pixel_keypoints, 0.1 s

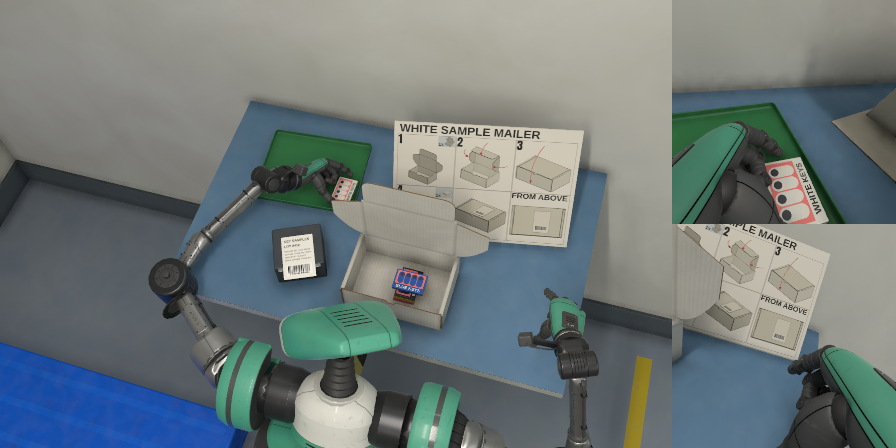R 441 200 1709, -15 19 97, 30 -93 23, 72, tips 15 -12 123, 15 106 124, 6 44 74, -10 40 66, -21 39 60. L 17 -92 2043, 72 54 44, -34 83 -45, 57, tips 16 3 124, 15 -96 125, 6 -43 74, -10 -40 66, -21 -39 60. Base. Camera 1716, -10 -51 -85

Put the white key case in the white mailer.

R727630500698665501708609500t500500500i500500500m500500500r500500500l500499500 L471406501501461502509430499t499493500i500510500m500500500r500500500l501500499 B500500500
